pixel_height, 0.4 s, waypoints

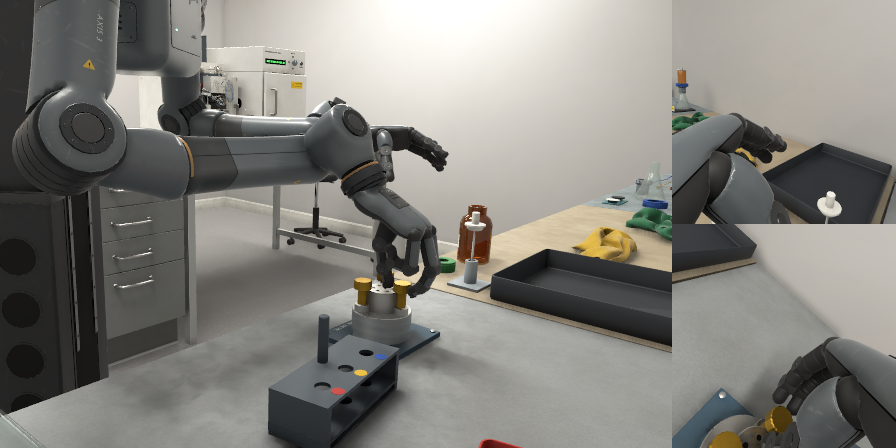R 103 243 761, 0 100 1, 84 1 -55, 27, tips 17 25 124, 26 69 124, 6 68 124, -13 41 67. L 163 122 1129, 45 64 -62, -89 32 -32, 96, tips 17 13 122, 29 -106 123, 6 -107 125, -18 -107 121. Base. Camera 337, 1 21 98, 100 -4 0

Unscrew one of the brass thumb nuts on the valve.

R403279096499586500501t500500500i500499500m500500500r500500500 L415165216 B500500500
